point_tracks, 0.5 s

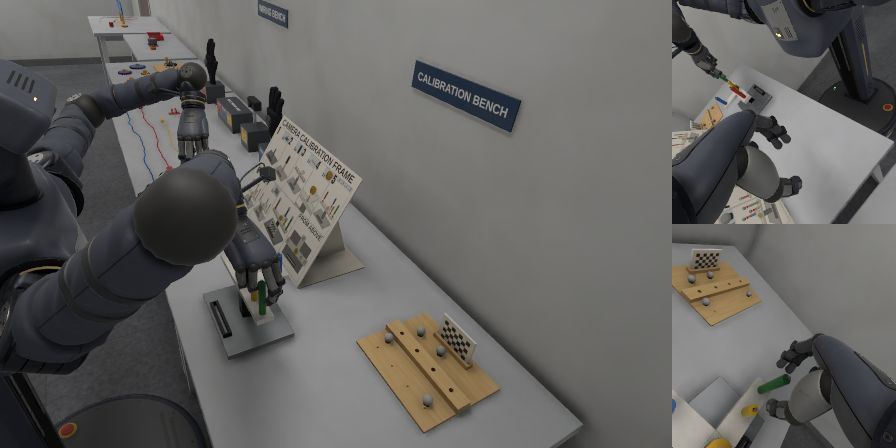R -135 115 747, -6 85 52, 70 41 -59, 44, tips 15 18 125, 24 76 126, 7 77 126, -10 40 63, -22 39 57. L -391 -168 1120, -7 83 55, -15 -56 82, 46, tips 15 -16 125, 24 -77 125, 6 -77 125, -10 -41 66, -21 -39 60. Base. Camera 683, 8 -83 -55
0: (256.8, 230.9, 0.684)
1: (249.3, 278.5, 0.766)
2: (270.3, 296.2, 0.728)
3: (0.015, 0.018, 0.125)
4: (0.024, 0.076, 0.126)
5: (0.007, 0.077, 0.126)
6: (-0.010, 0.040, 0.063)
7: (-0.022, 0.039, 0.057)
10: (183.8, 117.1, 1.053)
11: (191.1, 155.3, 1.147)
12: (187.8, 165.9, 1.093)
13: (0.015, -0.016, 0.125)
14: (0.024, -0.077, 0.125)
15: (0.006, -0.077, 0.125)
16: (-0.010, -0.041, 0.066)
17: (-0.021, -0.039, 0.060)
base: (0.000, 0.000, 0.000)

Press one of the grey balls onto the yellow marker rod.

0: (301.1, 225.0, 0.686)
1: (290.0, 271.5, 0.771)
2: (309.6, 291.1, 0.729)
3: (0.015, 0.017, 0.125)
5: (0.007, 0.076, 0.126)
6: (-0.010, 0.040, 0.066)
7: (-0.022, 0.039, 0.059)
10: (183.7, 117.1, 1.054)
11: (191.0, 155.3, 1.147)
12: (187.7, 165.9, 1.093)
17: (-0.021, -0.039, 0.059)
